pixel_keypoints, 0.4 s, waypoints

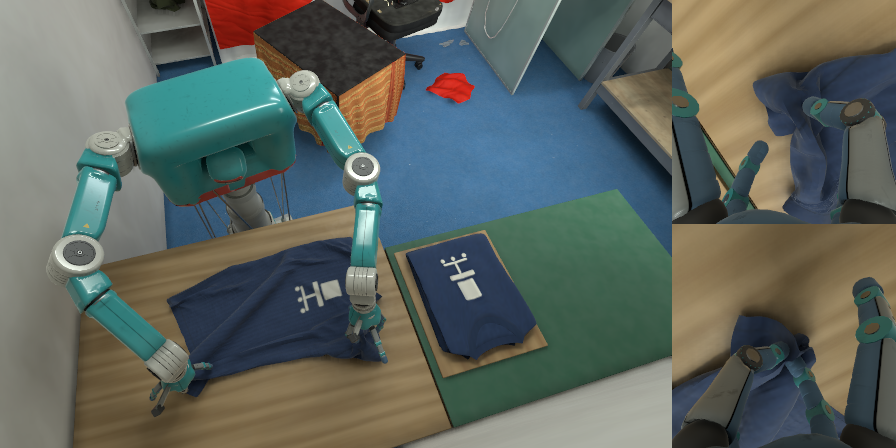R -409 420 1007, -17 56 81, -53 -75 40, 0, tips 0 -3 123, 75 0 122, 0 10 123, -76 0 122. L 84 302 1034, 10 77 62, -90 34 -27, 47, tips 0 30 123, 96 0 108, 0 -30 123, -94 0 110. Base. Camera 1132, 0 -50 -86

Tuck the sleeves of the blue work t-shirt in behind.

R339717500t500530472i500500500m500458456r500500500 L531603484522643504543641483t500500500i500500500m500500500r498500498 B500500500
